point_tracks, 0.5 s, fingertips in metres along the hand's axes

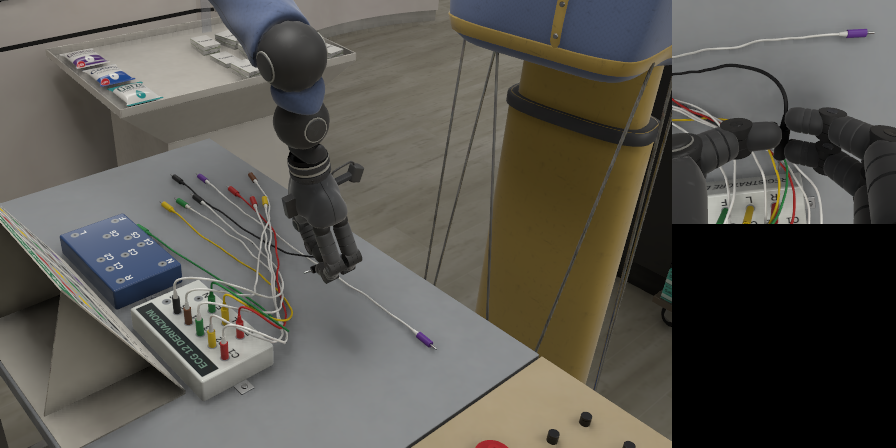R -14 64 1207, 13 78 62, 51 48 -71, 2, tips 0 -14 159, 15 10 160, -15 11 160. Base. Camera 836, 3 -84 -54
0: (315.5, 203.4, 1.133)
1: (322.9, 260.5, 1.215)
2: (329.9, 267.7, 1.200)
3 thumb: (0.000, -0.014, 0.159)
4 index: (0.015, 0.010, 0.160)
5 middle: (-0.015, 0.011, 0.160)
base: (0.000, 0.000, 0.000)

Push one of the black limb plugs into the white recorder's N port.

0: (258.6, 185.5, 1.141)
1: (289.2, 248.0, 1.202)
2: (285.9, 255.1, 1.186)
3 thumb: (0.000, -0.004, 0.153)
4 index: (0.015, 0.003, 0.156)
5 middle: (-0.015, 0.004, 0.156)
